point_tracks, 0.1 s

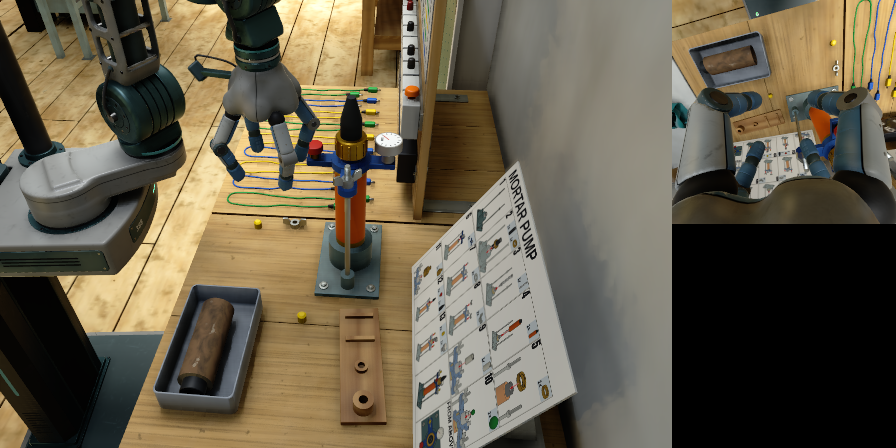R -100 -97 847, 2 75 66, 89 -32 33, 79, tips 0 -51 158, 54 0 158, 0 47 158, -54 0 158. Base. Camera 794, -1 -74 -67
0: (260.8, 87.7, 0.767)
1: (238.5, 168.9, 0.830)
2: (299.1, 150.3, 0.864)
3: (0.000, -0.051, 0.158)
4: (0.054, 0.000, 0.158)
5: (0.000, 0.047, 0.158)
6: (-0.054, 0.000, 0.158)
base: (0.000, 0.000, 0.000)

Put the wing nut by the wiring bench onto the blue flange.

0: (247.3, 87.6, 0.799)
1: (233.3, 163.6, 0.866)
2: (278.3, 149.4, 0.893)
3: (0.000, -0.039, 0.158)
4: (0.042, 0.000, 0.158)
5: (0.000, 0.034, 0.158)
6: (-0.042, 0.000, 0.158)
